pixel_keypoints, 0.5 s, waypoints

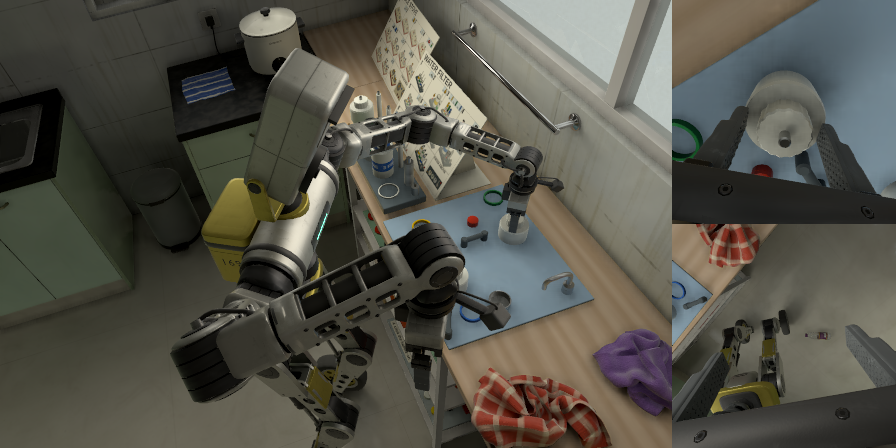R 136 176 742, 12 67 73, -26 74 -63, 110. L 498 -14 1407, 12 67 74, -40 71 -58, 66. Base. Camera 1158, -12 -67 -74

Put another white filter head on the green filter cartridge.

L684445500675502505679480495 B500500500
